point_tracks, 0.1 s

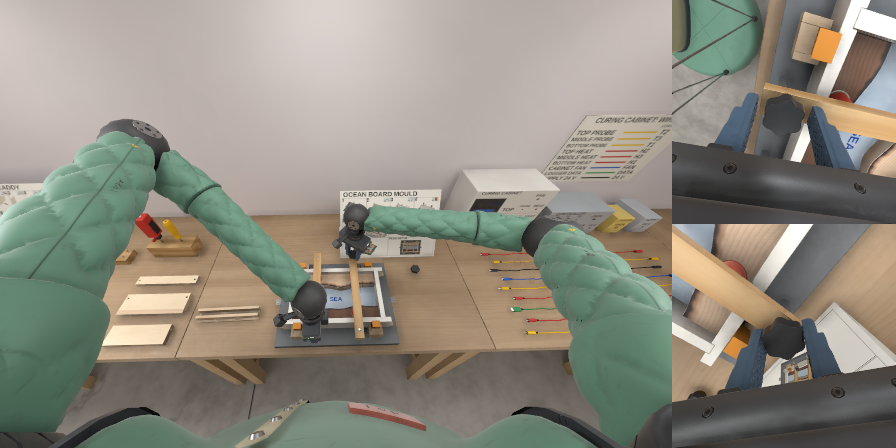R 67 121 888, 0 69 72, -79 -44 42, 36. L -66 326 692, 0 69 72, -4 -72 69, 50. Base. Head 0 46. Camera 836, 0 -69 -72
0: (353.9, 233.6, 0.801)
1: (357.8, 257.1, 0.876)
2: (346.3, 250.1, 0.900)
10: (310.6, 312.8, 0.606)
11: (313.8, 317.1, 0.716)
12: (313.2, 340.7, 0.668)
base: (0.000, 0.000, 0.000)
head: (-0.001, 0.799)

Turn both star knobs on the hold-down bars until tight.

0: (354.0, 233.8, 0.801)
1: (359.4, 258.2, 0.873)
2: (345.0, 249.4, 0.902)
10: (310.7, 312.8, 0.606)
11: (314.0, 317.1, 0.716)
12: (313.2, 340.7, 0.668)
head: (0.000, 0.796)
